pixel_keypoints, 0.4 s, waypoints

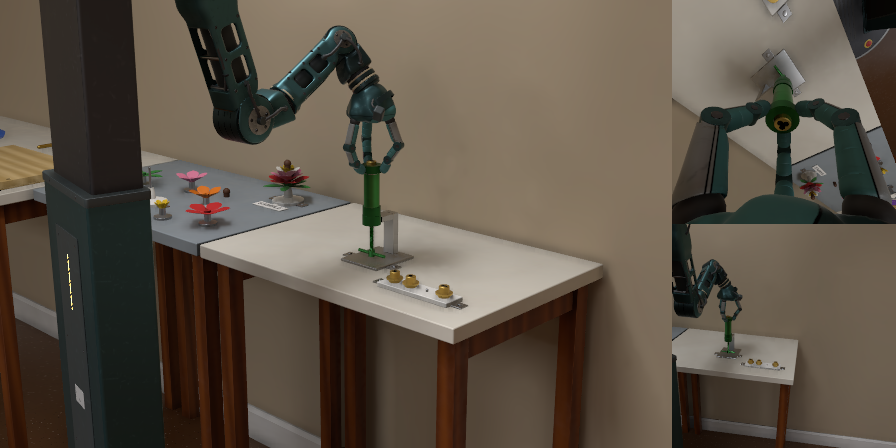R 69 -117 2053, 1 96 28, -92 -10 37, 34, tips 0 -27 152, 21 12 152, -22 13 152. Base. Camera 663, -1 -96 -28

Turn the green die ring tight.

R534322500546414496522407504t500496501i504502501m497501500 B500500500
